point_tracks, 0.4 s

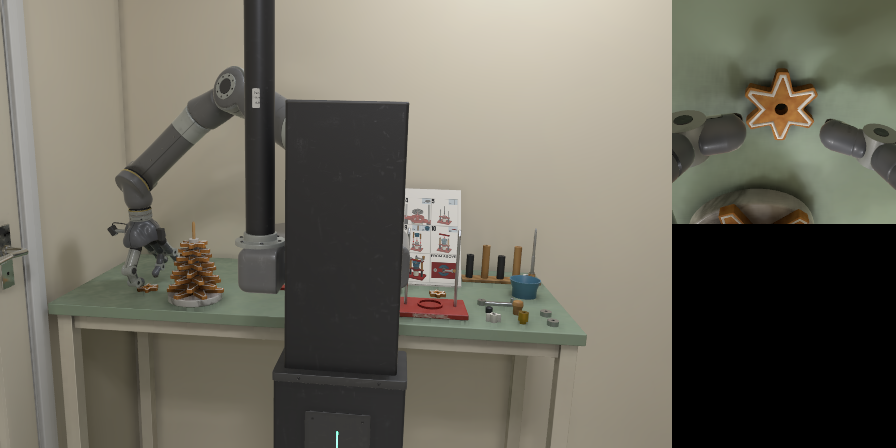R -515 153 1555, 2 96 29, 29 -28 91, 48, tips 0 -37 158, 30 125 157, 0 34 160, -30 122 159. Base. Camera 491, 2 -98 -19
0: (142.5, 237.2, 1.520)
1: (140.0, 283.5, 1.524)
2: (154.7, 274.2, 1.586)
3: (0.000, -0.037, 0.158)
4: (0.030, 0.125, 0.157)
5: (0.000, 0.034, 0.160)
6: (-0.030, 0.122, 0.159)
base: (0.000, 0.000, 0.000)

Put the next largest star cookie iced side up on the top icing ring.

0: (142.0, 240.6, 1.523)
1: (139.2, 286.7, 1.527)
2: (154.0, 277.2, 1.589)
6: (-0.030, 0.125, 0.156)
